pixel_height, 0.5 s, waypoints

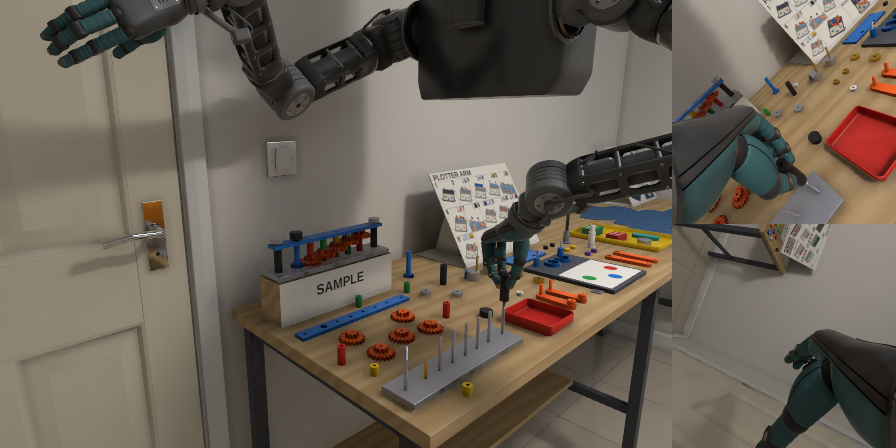R -322 -84 663, -87 44 21, -16 15 -97, 96, tips 15 -12 123, 21 106 124, 4 106 125, -13 107 122. L 323 321 860, 1 100 1, 35 1 -94, 10, tips 15 -33 124, 24 -59 126, 6 -58 125, -10 -43 56. Base. Camera 451, 0 23 97, 100 2 0

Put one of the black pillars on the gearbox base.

R094053534 L504287112500500500490t501493498i499505499m500504499r500501500 B500500500
